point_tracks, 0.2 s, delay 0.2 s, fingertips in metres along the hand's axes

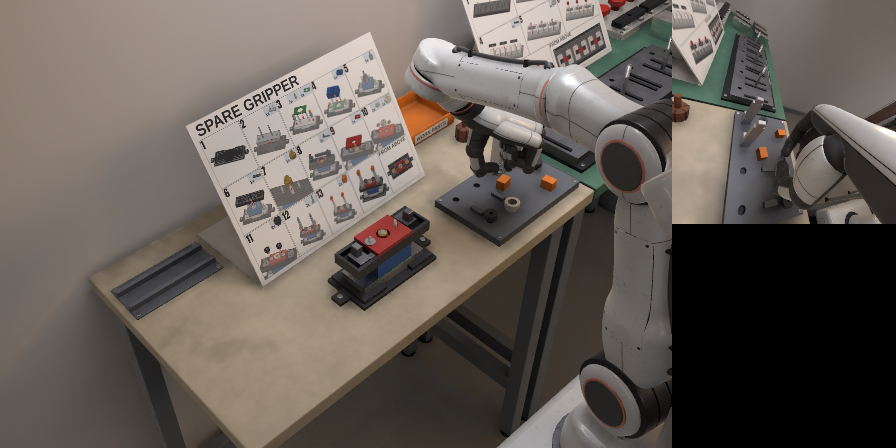R 306 -93 1378, 8 73 68, 98 -20 9, 1, tips 24 49 155, 26 80 157, 9 63 95, -14 59 84, -31 58 76. Base. Camera 942, -4 -74 -67
0: (506.6, 118.1, 1.296)
1: (496.4, 173.3, 1.377)
2: (507.4, 171.0, 1.379)
3 thumb: (0.024, 0.049, 0.155)
4 index: (0.026, 0.080, 0.157)
5 middle: (0.009, 0.063, 0.095)
6 ring: (-0.014, 0.059, 0.084)
7 little: (-0.031, 0.058, 0.076)
base: (0.000, 0.000, 0.000)

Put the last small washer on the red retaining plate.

0: (500.4, 118.8, 1.289)
1: (491.8, 174.7, 1.368)
2: (501.8, 171.8, 1.371)
3 thumb: (0.025, 0.053, 0.154)
4 index: (0.026, 0.076, 0.155)
5 middle: (0.009, 0.063, 0.094)
6 ring: (-0.015, 0.059, 0.084)
7 little: (-0.030, 0.058, 0.076)
